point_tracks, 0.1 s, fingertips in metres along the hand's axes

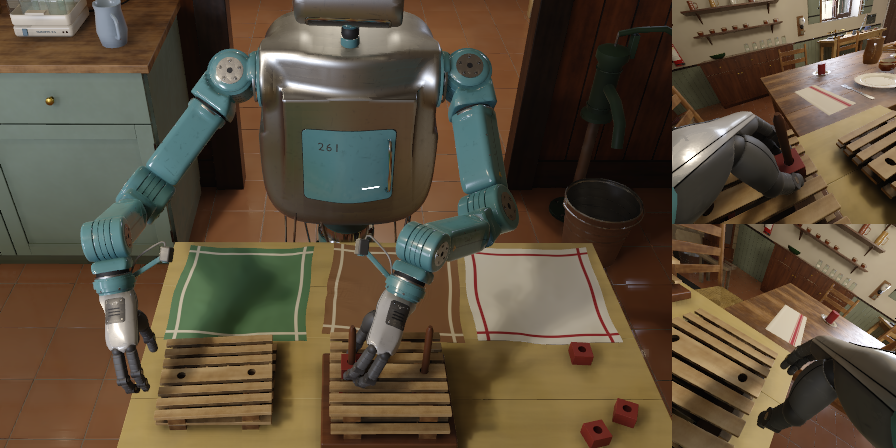R -318 237 1158, 21 76 61, -1 63 -78, 69, tips 15 5 125, 21 88 126, 4 89 126. L 28 226 1116, -50 67 54, 0 -63 78, 32, tips 15 -22 124, 22 -69 126, 4 -69 125. Base. Camera 1779, 0 -78 -62
0: (116.8, 315.2, 1.084)
1: (151.4, 343.7, 1.192)
2: (139.5, 385.2, 1.123)
3 thumb: (0.015, 0.005, 0.125)
4 index: (0.021, 0.088, 0.126)
5 middle: (0.004, 0.089, 0.126)
10: (392.7, 318.5, 1.051)
11: (351.8, 350.4, 1.136)
12: (352.3, 375.6, 1.095)
13 thumb: (0.015, -0.022, 0.124)
14 index: (0.022, -0.069, 0.126)
15 middle: (0.004, -0.069, 0.125)
base: (0.000, 0.000, 0.000)

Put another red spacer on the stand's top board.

0: (116.8, 315.3, 1.084)
1: (151.4, 343.8, 1.192)
2: (139.5, 385.4, 1.123)
10: (392.5, 318.9, 1.051)
11: (351.6, 349.9, 1.138)
12: (352.1, 376.8, 1.095)
13 thumb: (0.015, -0.020, 0.124)
14 index: (0.022, -0.072, 0.126)
15 middle: (0.004, -0.072, 0.125)
